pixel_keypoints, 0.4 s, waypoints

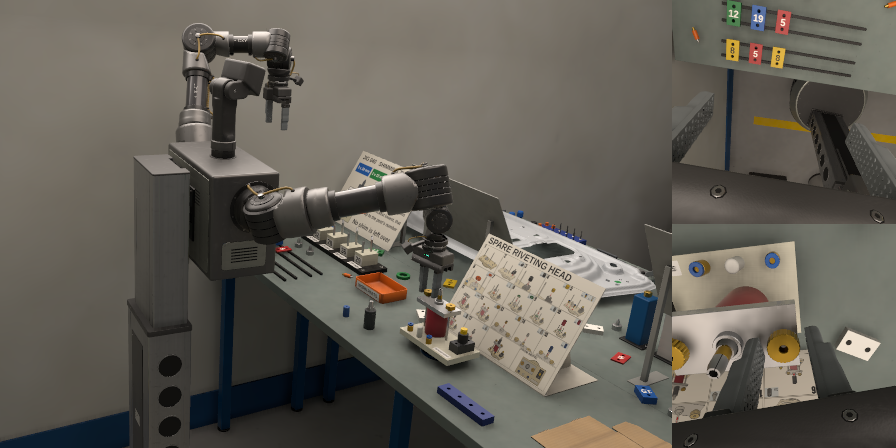R 251 180 2092, -7 95 32, -63 -29 72, 35. L -193 -329 2508, -7 95 32, 47 31 -82, 110. Base. Camera 961, 7 -95 -32

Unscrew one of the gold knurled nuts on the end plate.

R596536500596602502587593498 L442292500 B500500500
